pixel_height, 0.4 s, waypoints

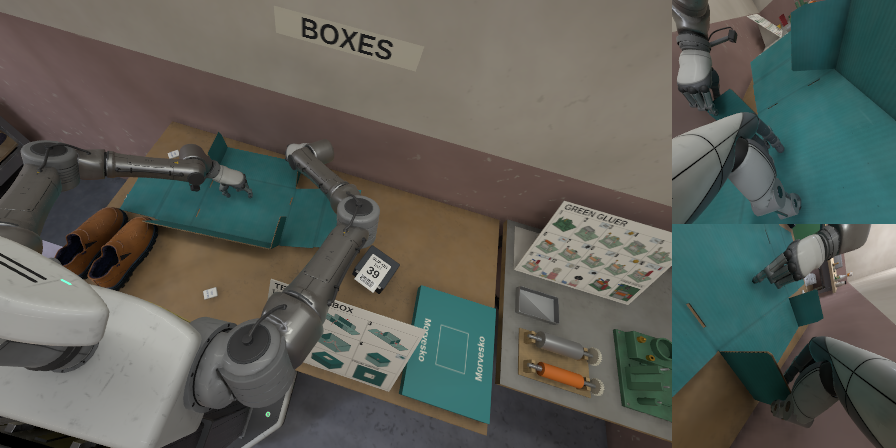R -50 970 769, 19 82 55, -98 10 19, 10, tips 15 32 134, 17 68 136, 7 47 81, -11 44 71. L -286 1044 635, 0 100 0, -100 0 -6, 43, tips 12 -11 134, 16 -92 135, 7 -47 80, -11 -44 71. Base. Camera 1062, 8 89 45, 100 -9 0

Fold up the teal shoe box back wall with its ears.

R301158091500500500492t501505500i501493500m500500500r500500500 L238196007500499501501t500498500i499496501m500500500r500501501 B500500500
